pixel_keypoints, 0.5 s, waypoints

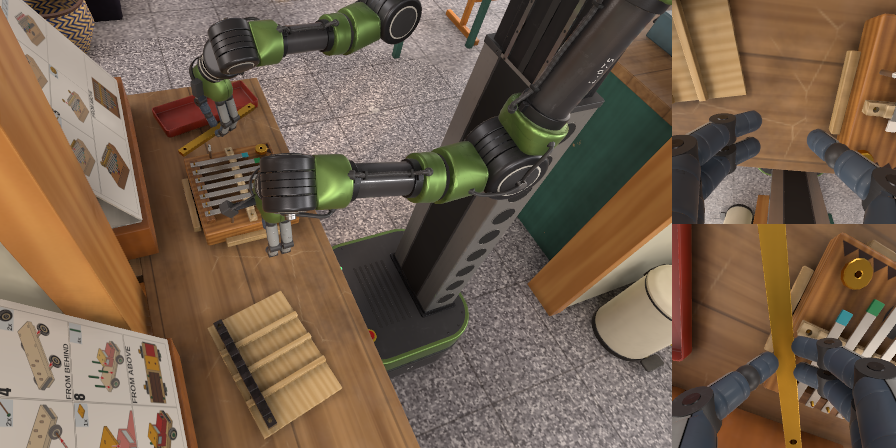R -258 -216 976, -12 58 81, 79 55 -28, 10, tips 0 -13 145, 12 14 146, -12 14 146. L -116 19 813, -12 57 81, -37 -78 50, 35, tips 0 27 146, 12 -25 147, -12 -26 146. Base. Camera 808, 12 -58 -81

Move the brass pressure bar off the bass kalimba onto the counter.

R376261528380326526383334526t500517492i500485494m500484494 L430445509428498501433519515t500488500i500512500m500512500 B500500500
